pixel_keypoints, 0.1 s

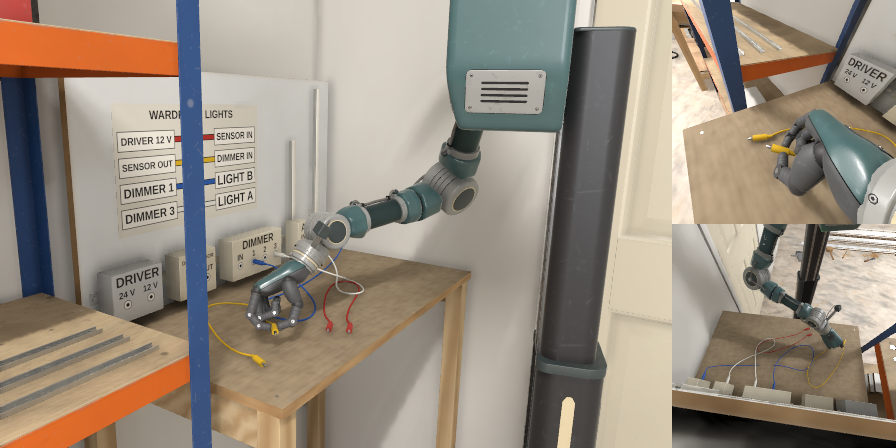R -112 196 1012, 4 96 -27, -99 0 -12, 1, tips 18 34 106, 19 56 108, 6 44 65, -9 41 58, -21 40 52. Base. Camera 442, 2 -98 -21

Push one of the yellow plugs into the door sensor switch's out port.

R437542516437638515428637519t500503498i501497499m500501500r499501499l500501499 B500500500
